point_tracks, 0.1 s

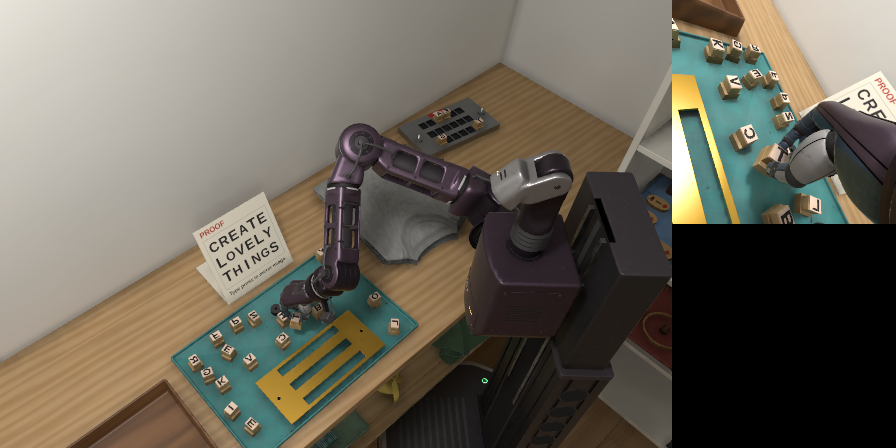R -89 207 1354, -1 65 76, -97 -18 14, 6, tips 13 26 104, 13 52 105, 5 37 57, -8 33 51, -18 33 47. Base. Camera 1246, 1 -65 -76
0: (292.4, 285.4, 1.262)
1: (300.7, 317.1, 1.352)
2: (289.3, 314.8, 1.356)
3: (0.013, 0.026, 0.104)
4: (0.013, 0.052, 0.105)
5: (0.005, 0.037, 0.057)
6: (-0.008, 0.033, 0.051)
7: (-0.018, 0.033, 0.047)
base: (0.000, 0.000, 0.000)

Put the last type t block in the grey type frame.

0: (292.5, 283.5, 1.257)
1: (299.6, 315.1, 1.347)
2: (290.9, 313.4, 1.350)
3: (0.014, 0.034, 0.103)
4: (0.014, 0.044, 0.103)
5: (0.005, 0.037, 0.055)
6: (-0.009, 0.034, 0.049)
7: (-0.018, 0.034, 0.045)
